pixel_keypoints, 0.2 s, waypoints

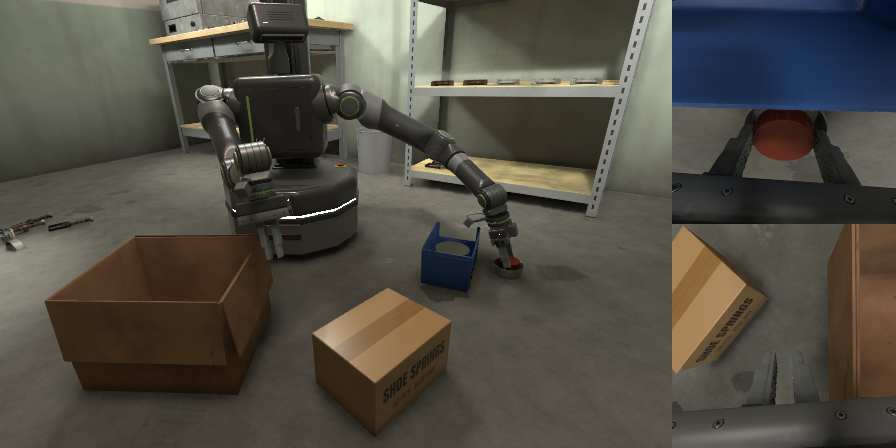R -135 64 782, 21 97 9, -97 20 10, 14. L 539 110 1119, 33 92 21, 50 -36 79, 60. Camera 616, -4 -92 -39

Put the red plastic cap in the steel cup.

R426462500 L661498500671541506668560495
